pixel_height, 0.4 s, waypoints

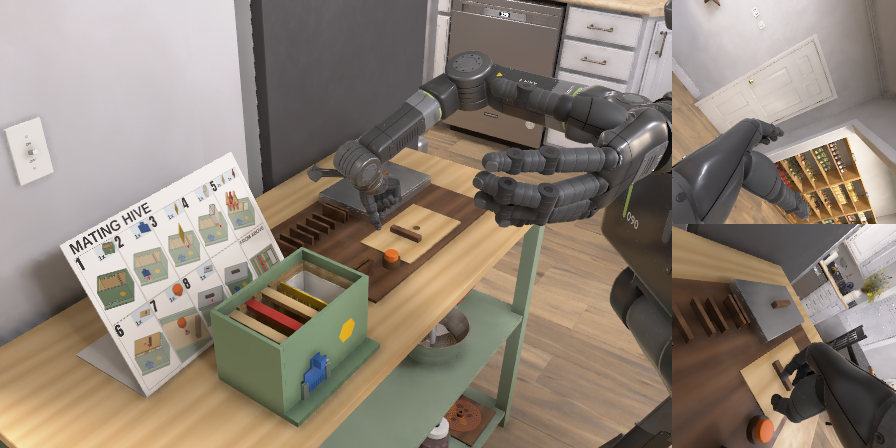R 94 797 1290, 21 98 -3, 28 -3 96, 12, tips 15 28 124, 15 67 125, 7 43 74, -10 40 66, -22 39 59. L 129 221 496, -97 -15 20, 23 -16 96, 96, tips 15 12 123, 21 -106 124, 4 -106 125, -13 -107 122, -28 -104 102. Camera 889, 0 53 85, 100 0 0

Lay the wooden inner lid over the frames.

R403220058504544504501t500500500i500499500m500500500l501500499 L500125669
